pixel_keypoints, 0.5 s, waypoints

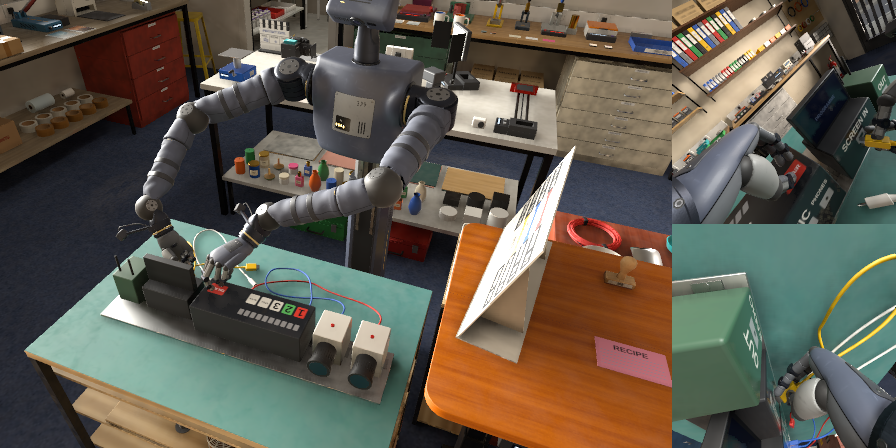R -433 152 1310, 51 72 -47, 11 48 87, 0, tips 0 49 117, 20 44 121, 1 66 129, -10 43 56, -22 42 51. L -311 153 1199, -29 88 37, 69 -8 72, 15, tips 15 -32 124, 24 -62 125, 6 -63 125, -10 -40 66, -21 -39 60. Base. Camera 979, 4 -80 -60

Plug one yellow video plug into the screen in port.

R333532500346577500349581500t515517494i500496498m504473485r500500500l501500500 L390528500387585503373589498t500501501i500500500m500500500r500501500l500500500 B500500500
